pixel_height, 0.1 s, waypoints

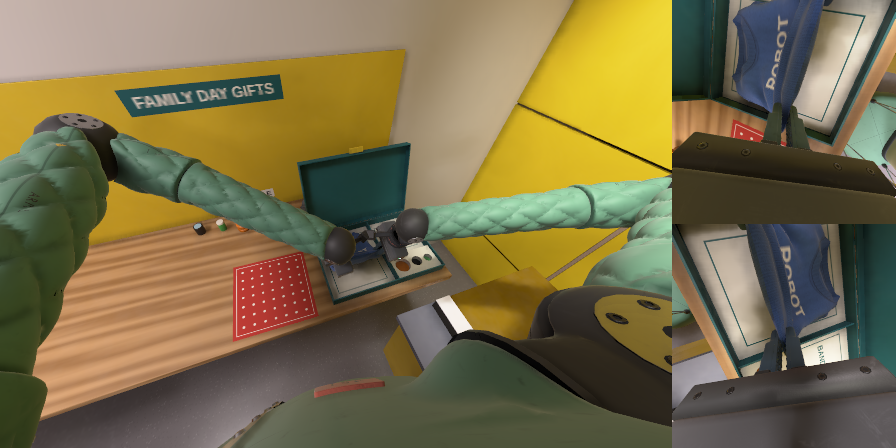R 139 621 430, -27 92 27, -27 -34 90, 7. L 13 621 389, 5 93 37, 33 34 -88, 8. Base. Head -18 48. Camera 724, 0 75 66, 100 0 0

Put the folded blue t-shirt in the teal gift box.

R377253094499500500498 L340264095499499499496 B500500500 E498499
